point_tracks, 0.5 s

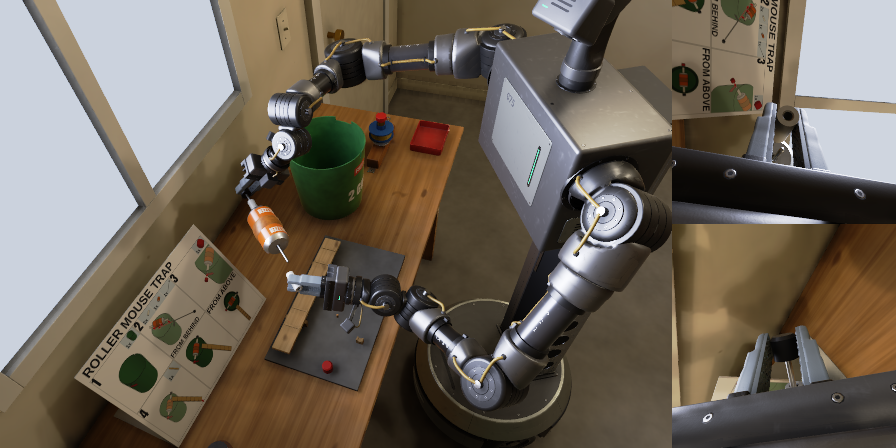R -237 -89 1285, -64 49 59, 71 9 70, 25. L -96 133 1100, -99 -13 1, 8 -70 -71, 17. Base. Camera 1158, -7 -64 -76
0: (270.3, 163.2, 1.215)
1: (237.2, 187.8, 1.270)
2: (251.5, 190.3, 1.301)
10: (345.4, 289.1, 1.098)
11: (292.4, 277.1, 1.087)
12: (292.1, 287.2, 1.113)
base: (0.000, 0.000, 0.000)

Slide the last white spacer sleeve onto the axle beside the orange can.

0: (270.3, 163.0, 1.215)
1: (241.3, 188.4, 1.278)
2: (247.7, 189.5, 1.292)
10: (345.2, 282.8, 1.101)
11: (292.3, 271.6, 1.091)
12: (292.0, 280.2, 1.113)
